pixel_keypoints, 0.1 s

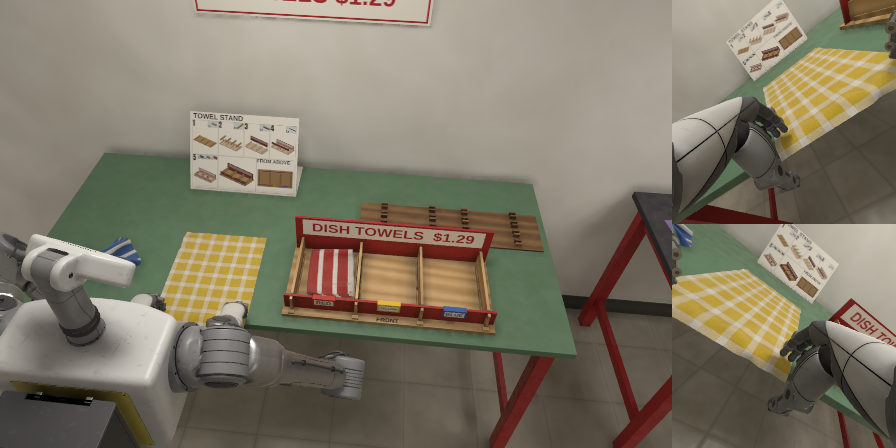R -311 313 1587, -4 59 80, 11 -80 59, 69, tips 12 8 134, 25 94 136, 6 94 135, -11 95 131. L -548 293 1604, 4 60 80, -12 79 -60, 69, tips 12 -8 134, 24 -93 135, 7 -93 135, -11 -94 131. Base. Camera 1363, 1 -72 -70

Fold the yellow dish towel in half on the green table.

R391637494394674505400636495t500501500m500500500r500500500 L304623494317662505324625495t500500499i500500500r500500500 B500500500
